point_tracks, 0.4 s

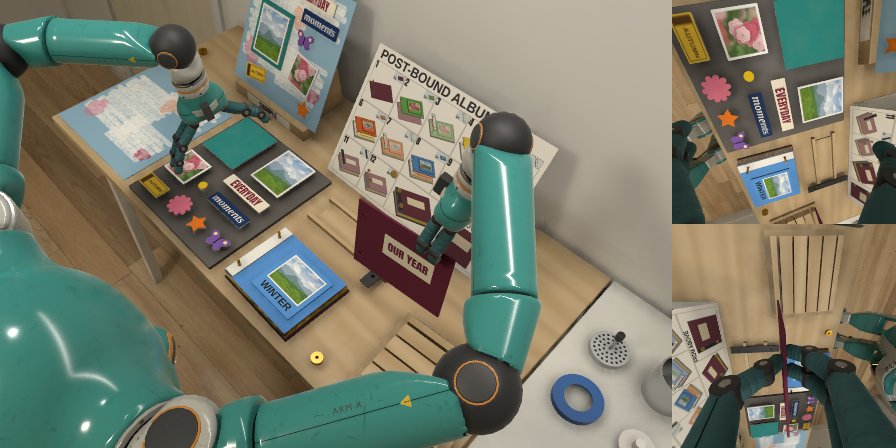R 153 37 894, -22 59 78, -65 50 -57, 0, tips 0 -7 145, 12 7 146, -12 7 146. L -220 -153 1123, 18 57 80, 86 -49 15, 126, tips 0 97 130, 12 -97 132, -12 -96 132. Base. Camera 963, 1 -62 -79
0: (464.1, 198.1, 0.801)
1: (437.2, 243.3, 0.900)
2: (430.1, 250.1, 0.888)
3: (0.000, -0.007, 0.145)
4: (0.012, 0.007, 0.146)
5: (-0.012, 0.007, 0.146)
10: (198.8, 98.5, 1.026)
11: (254.9, 126.9, 1.134)
12: (188.1, 162.2, 1.111)
13: (0.000, 0.097, 0.130)
14: (0.012, -0.097, 0.132)
15: (-0.012, -0.096, 0.132)
base: (0.000, 0.000, 0.000)

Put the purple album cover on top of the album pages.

0: (435.9, 179.1, 0.825)
1: (401.2, 226.0, 0.917)
2: (393.4, 230.2, 0.904)
3: (0.000, 0.023, 0.125)
4: (0.012, -0.017, 0.133)
5: (-0.012, -0.015, 0.133)
10: (204.8, 110.3, 0.991)
11: (267.2, 137.3, 1.089)
12: (198.0, 173.4, 1.083)
